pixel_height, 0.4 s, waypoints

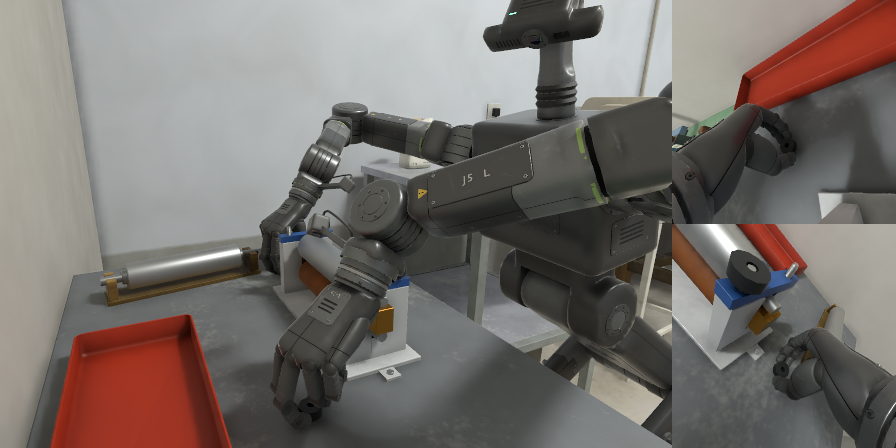R -101 324 833, -1 100 0, -72 -1 -69, 20, tips 15 30 124, 24 64 125, 7 65 124, -11 43 56, -22 42 51. L -27 322 415, -1 100 2, 72 0 70, 20, tips 15 -29 125, 24 -64 125, 7 -64 125, -10 -43 56, -22 -41 51. Base. Camera 340, 0 27 96, 100 0 0

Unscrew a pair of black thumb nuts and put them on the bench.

R285266017500500500503t500498500i500502500m500502500r500500500l500500500 L311403017500500500502t500501500i500498500m500498500r500500500l501500501 B500500500
